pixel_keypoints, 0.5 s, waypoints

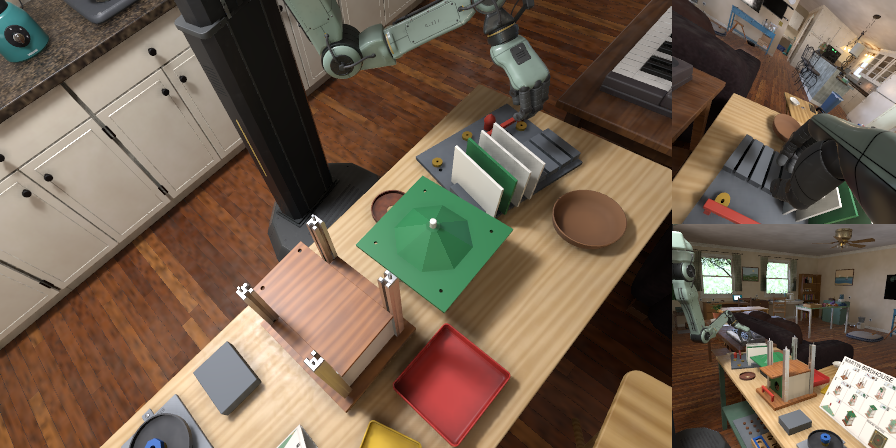R 454 -291 971, 26 52 81, 41 70 -58, 22, tips 20 36 148, 27 77 150, 5 77 150, -16 78 145. Base. Camera 915, -18 -50 -85

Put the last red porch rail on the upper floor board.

R679264586670314577681325578t500500500i500499500m500500500r500501500 B500500500
